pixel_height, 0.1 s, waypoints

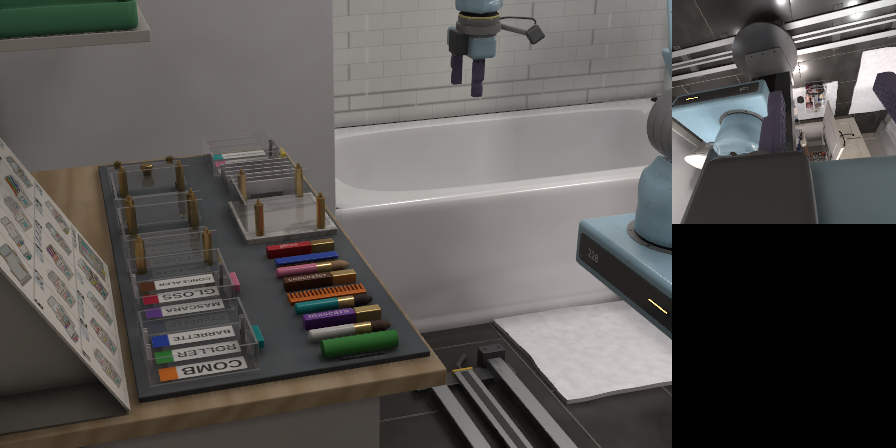R 218 413 1519, 0 100 0, -28 0 96, 72. Base. Camera 665, 0 39 92, 100 1 0

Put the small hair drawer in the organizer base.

R429124226500500500482
